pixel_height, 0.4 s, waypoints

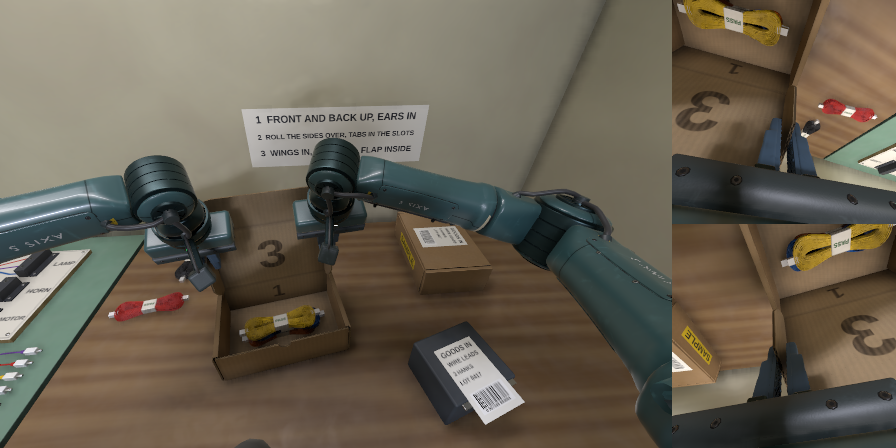R -18 352 412, -7 92 39, -98 2 -21, 8. L -220 352 358, -12 92 38, -96 0 -29, 9. Base. Camera 536, 0 60 80, 100 0 0

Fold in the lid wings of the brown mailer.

R326241185500496501506 L209262185500504500505 B500500500
